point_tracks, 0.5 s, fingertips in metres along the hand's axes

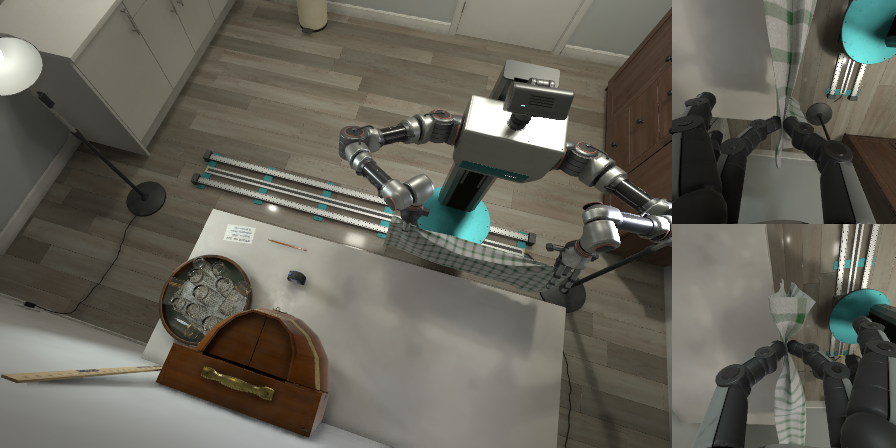R 252 1 1332, 1 46 89, 31 -85 43, 0, tips 0 -7 145, 23 78 145, 0 10 147, -23 78 145. L 749 144 1254, 1 46 89, 31 -84 43, 0, tips 0 8 146, 23 -78 145, 0 -9 148, -23 -78 145. Base. Camera 2272, -3 -40 -92
0: (411.1, 206.5, 1.225)
1: (404.6, 225.6, 1.328)
2: (405.9, 220.8, 1.336)
3 thumb: (0.000, -0.007, 0.145)
4 index: (0.023, 0.078, 0.145)
5 middle: (0.000, 0.010, 0.147)
6 ring: (-0.023, 0.078, 0.145)
10: (577.5, 251.6, 1.148)
11: (557.3, 262.9, 1.259)
12: (557.0, 268.2, 1.250)
13 thumb: (0.000, 0.008, 0.146)
14 index: (0.023, -0.078, 0.145)
15 middle: (0.000, -0.009, 0.148)
16 ring: (-0.023, -0.078, 0.145)
base: (0.000, 0.000, 0.000)

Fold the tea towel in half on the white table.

0: (411.1, 206.5, 1.225)
1: (404.6, 225.5, 1.328)
2: (405.9, 220.8, 1.336)
3 thumb: (0.000, 0.020, 0.128)
5 middle: (0.000, -0.031, 0.119)
6 ring: (-0.023, 0.077, 0.145)
10: (577.6, 251.6, 1.148)
11: (557.4, 262.9, 1.258)
12: (557.1, 268.2, 1.250)
13 thumb: (0.000, -0.021, 0.128)
15 middle: (0.000, 0.033, 0.119)
